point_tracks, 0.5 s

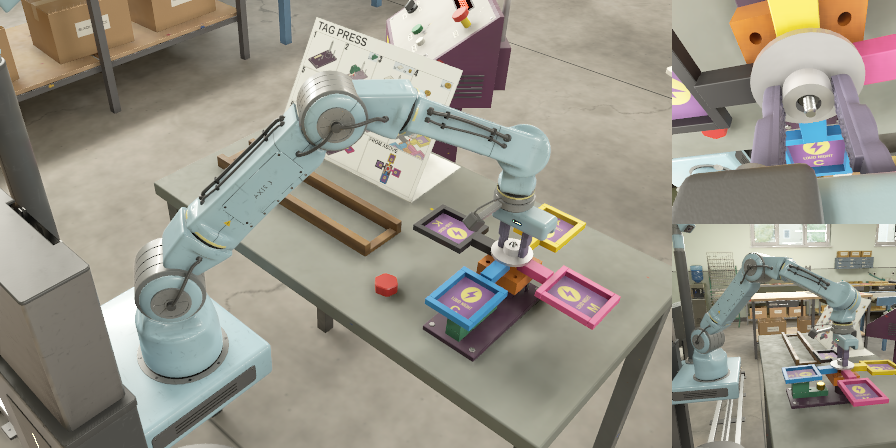R 305 32 1297, 0 79 62, 72 43 -55, 30. Base. Camera 952, 0 -79 -62
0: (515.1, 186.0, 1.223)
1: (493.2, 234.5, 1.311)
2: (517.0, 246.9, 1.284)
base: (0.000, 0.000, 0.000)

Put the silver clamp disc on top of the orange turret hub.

0: (515.2, 186.5, 1.224)
1: (489.6, 233.0, 1.316)
2: (520.9, 249.3, 1.280)
